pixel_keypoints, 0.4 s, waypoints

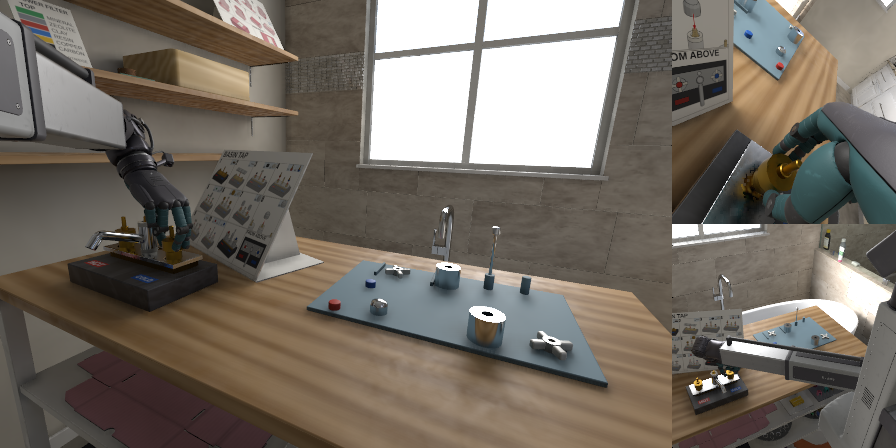R -312 33 622, -2 97 22, 88 13 -46, 33, tips 12 22 122, 24 71 123, 5 70 122, -8 28 64, -17 31 56. Base. Camera 273, 3 -97 -22

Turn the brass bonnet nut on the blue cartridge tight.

R333430501320524477354524525t502494500i500506500m500507500r500501503l500500504 B500500500
